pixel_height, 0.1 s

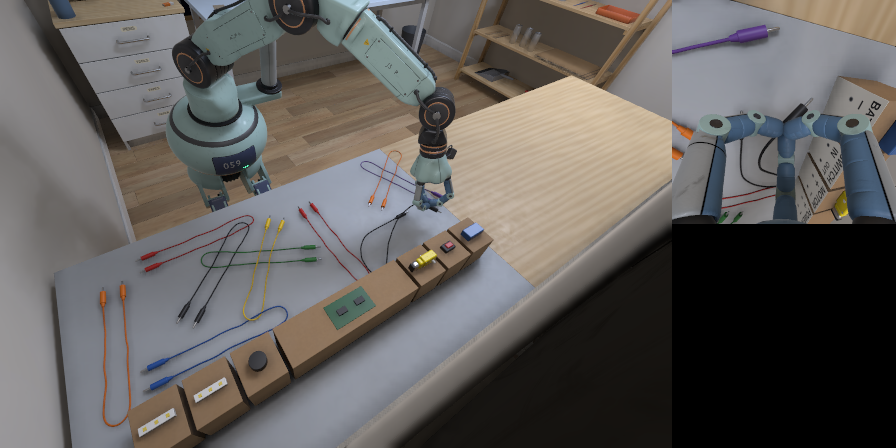R 273 578 539, 16 96 -23, 22 -26 -94, 1, tips 0 -9 132, 7 4 129, -6 6 133. Base. Camera 636, 5 78 63, 100 -6 0

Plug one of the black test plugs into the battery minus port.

R429204056494533485499t500506496i497499498m509493492 B500500500
